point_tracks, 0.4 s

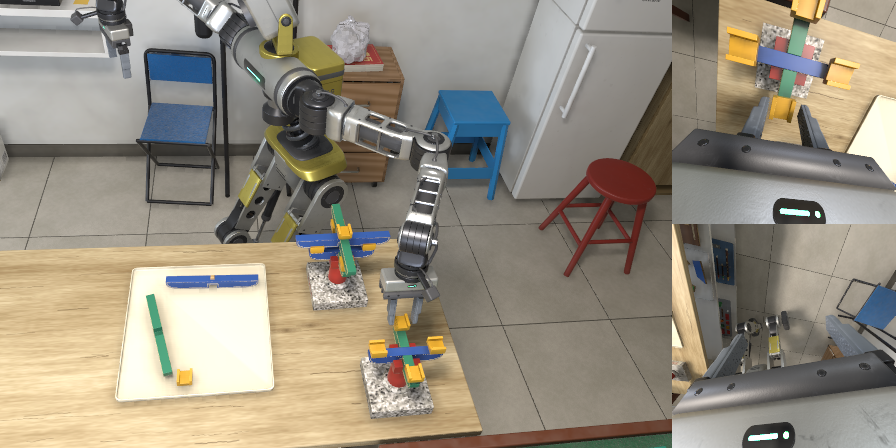R -588 -437 1628, -10 72 69, -53 -62 57, 110. L 144 201 1290, -6 83 55, -99 4 -17, 41. Base. Camera 1204, 10 -72 -69
0: (111.5, 19.9, 1.546)
1: (126.5, 73.4, 1.591)
2: (110.9, 51.0, 1.666)
10: (408.8, 272.4, 1.224)
11: (387.9, 317.3, 1.285)
12: (415.4, 315.4, 1.295)
base: (0.000, 0.000, 0.000)

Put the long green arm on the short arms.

0: (111.5, 19.9, 1.546)
1: (126.4, 73.4, 1.591)
2: (110.9, 51.1, 1.666)
10: (378.7, 253.5, 1.197)
11: (359.5, 301.2, 1.256)
12: (387.7, 298.9, 1.267)
